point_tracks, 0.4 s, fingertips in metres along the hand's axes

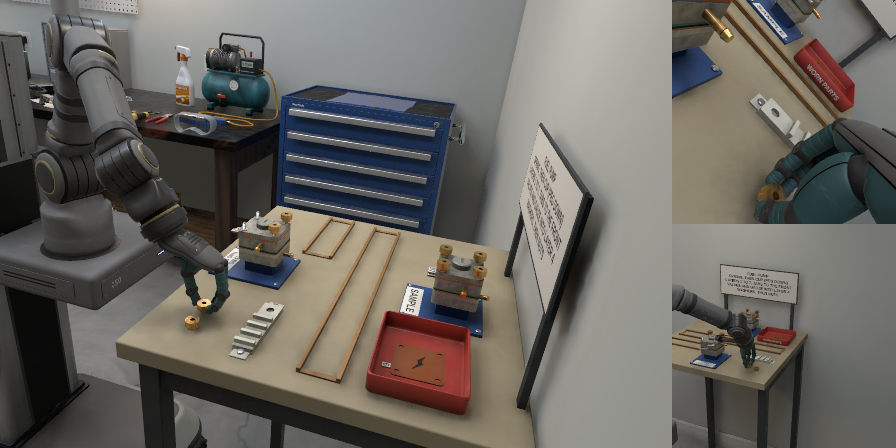R -192 113 702, -9 92 39, 96 19 -22, 13, tips 13 25 104, 17 50 106, 4 51 106. Base. Camera 420, 9 -92 -39
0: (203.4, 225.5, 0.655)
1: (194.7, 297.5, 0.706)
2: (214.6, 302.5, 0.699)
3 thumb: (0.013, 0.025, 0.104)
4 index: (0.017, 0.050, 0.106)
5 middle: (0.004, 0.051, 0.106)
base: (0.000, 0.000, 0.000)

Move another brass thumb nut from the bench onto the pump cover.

0: (210.8, 155.0, 0.639)
1: (204.6, 235.3, 0.686)
2: (218.2, 237.1, 0.685)
3 thumb: (0.013, 0.032, 0.102)
4 index: (0.017, 0.044, 0.104)
5 middle: (0.004, 0.046, 0.104)
